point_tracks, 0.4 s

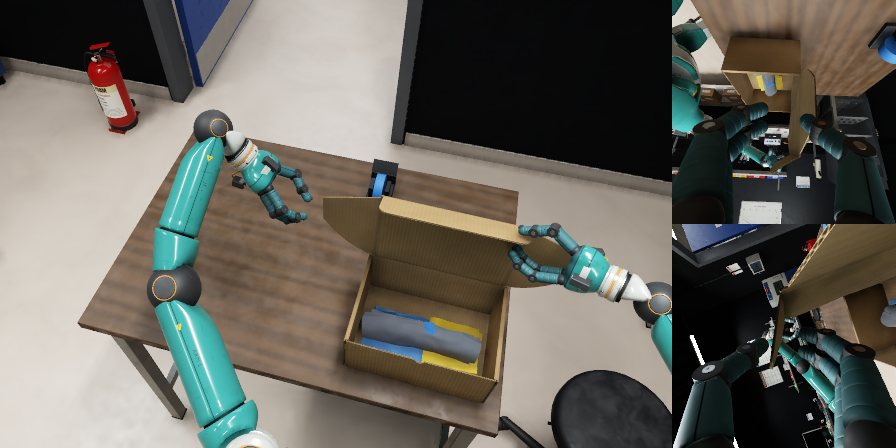R 342 35 991, -80 -41 44, -9 80 59, 33, tips 0 -26 145, 12 25 146, -12 24 146. L -71 -37 1107, 67 59 46, 28 -77 58, 35, tips 0 27 145, 12 -25 147, -12 -26 147. Base. Camera 1184, 1 -60 -80
0: (587.3, 271.5, 0.939)
1: (525.9, 230.7, 0.975)
2: (517.4, 253.3, 1.007)
3: (0.000, -0.026, 0.145)
4: (0.012, 0.025, 0.146)
5: (-0.012, 0.024, 0.146)
10: (257.6, 167.7, 1.053)
11: (304.7, 195.0, 1.123)
12: (296.1, 215.1, 1.091)
13: (0.000, 0.027, 0.145)
14: (0.012, -0.025, 0.147)
15: (-0.012, -0.026, 0.147)
base: (0.000, 0.000, 0.000)

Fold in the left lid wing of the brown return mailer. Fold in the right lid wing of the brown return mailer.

0: (592.6, 273.0, 0.934)
1: (530.7, 231.7, 0.971)
2: (521.9, 255.1, 1.002)
4: (0.012, 0.026, 0.146)
5: (-0.012, 0.025, 0.147)
10: (257.4, 167.7, 1.053)
11: (304.8, 194.5, 1.124)
12: (296.5, 214.6, 1.092)
13: (0.000, 0.027, 0.146)
14: (0.012, -0.025, 0.146)
